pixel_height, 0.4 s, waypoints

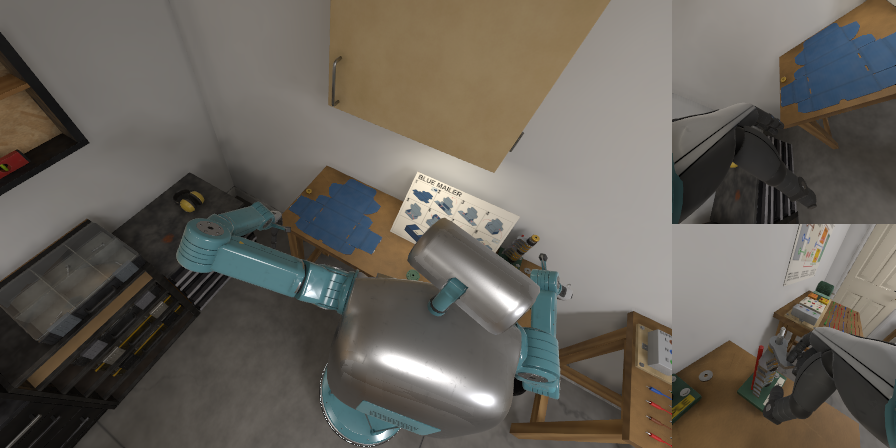R 811 1003 421, 16 91 37, 91 0 -41, 27, tips 16 18 107, 16 76 108, 7 44 74. L -185 957 607, -1 98 -17, -5 -17 -98, 96, tips 15 12 123, 21 -106 124, 4 -106 125. Base. Camera 1149, 3 82 57, 100 -4 0

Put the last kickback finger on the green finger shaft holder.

R541282146500500500499t500500500i500500499m500500500 L276233192 B500500500
